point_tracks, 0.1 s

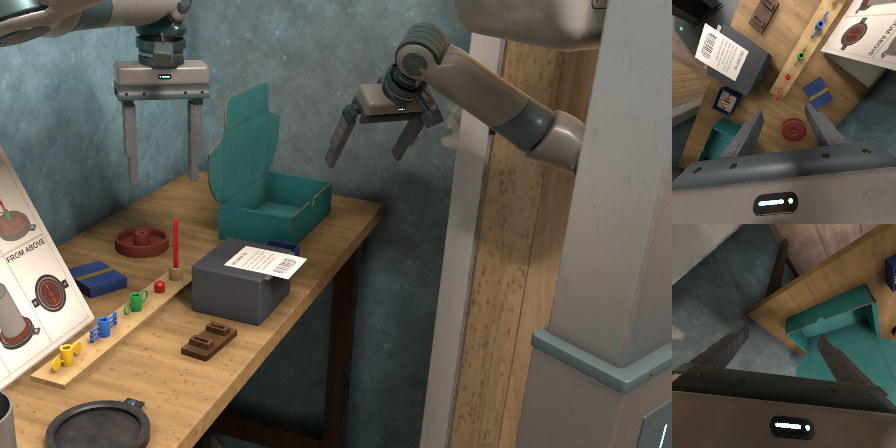R 53 -125 1450, -31 56 77, -88 12 -45, 128. L -258 -75 1203, -6 92 38, -93 9 -36, 78. Base. Camera 575, 6 -92 -37
0: (388.4, 109.6, 1.358)
1: (399.0, 150.6, 1.484)
2: (327.9, 157.6, 1.417)
10: (161.0, 93.8, 1.158)
11: (129.4, 174.7, 1.185)
12: (194.9, 170.6, 1.221)
base: (0.000, 0.000, 0.000)

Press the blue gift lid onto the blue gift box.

0: (388.4, 109.6, 1.358)
1: (398.9, 150.6, 1.484)
2: (327.8, 157.5, 1.417)
10: (124.5, 113.9, 1.155)
11: (94.9, 196.9, 1.174)
12: (158.1, 187.8, 1.226)
